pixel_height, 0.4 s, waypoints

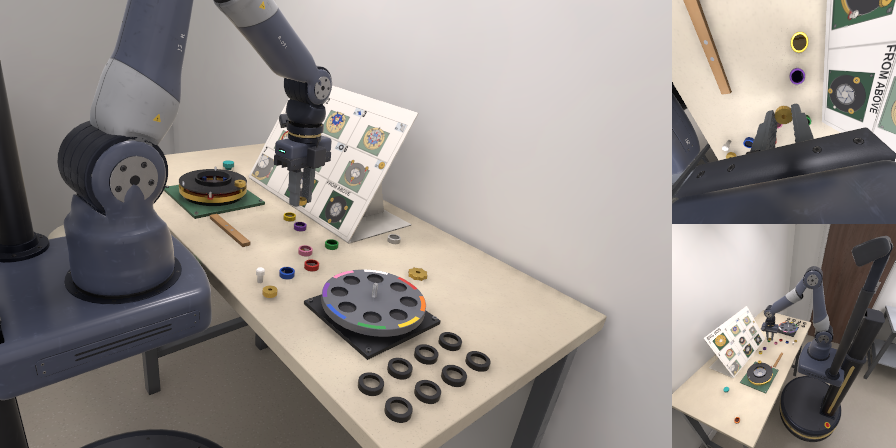R -36 376 901, 0 100 -1, 67 0 75, 24. Base. Camera 468, 4 43 90, 100 -9 0

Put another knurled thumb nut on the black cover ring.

R265178092501428501476 B500500500
